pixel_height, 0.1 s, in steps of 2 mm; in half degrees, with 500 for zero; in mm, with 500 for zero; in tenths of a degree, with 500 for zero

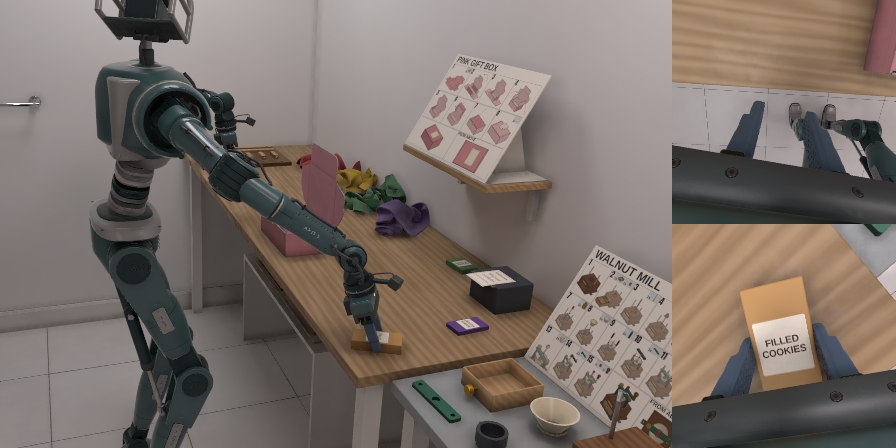R 135 768 1383, 35 94 -3, -13 1 -99, 56. L -303 616 2214, 17 99 2, 24 -2 -97, 40. Base. Camera 1586, 2 34 94, 100 -6 0

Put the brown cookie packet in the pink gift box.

R376335413500500500498 B500500500
